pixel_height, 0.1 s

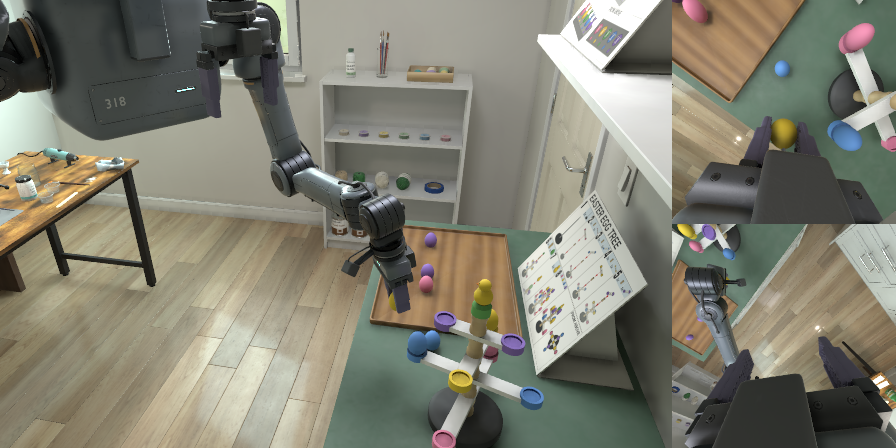R -152 215 802, 0 100 0, -76 0 -65, 94. L 122 643 845, 20 98 6, 28 1 -96, 35. Base. Camera 816, -1 48 88, 100 1 0

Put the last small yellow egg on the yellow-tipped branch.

R242101601500500500500 L393304193499501500486 B500500500
